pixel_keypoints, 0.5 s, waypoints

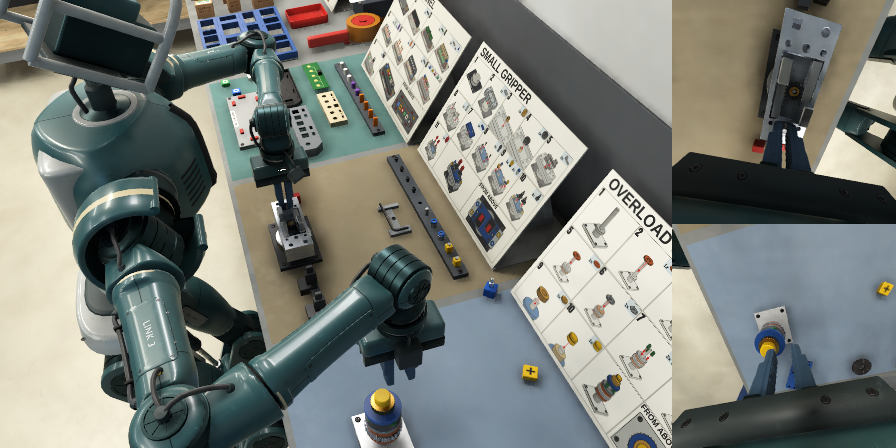R 90 212 874, 7 72 69, 96 -23 15, 20. L -107 -47 1300, 6 71 70, -96 23 -16, 7. Base. Camera 938, -7 -72 -69

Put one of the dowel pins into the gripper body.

R562644500548725500575714500 L442401503440471501458463503 B500500500
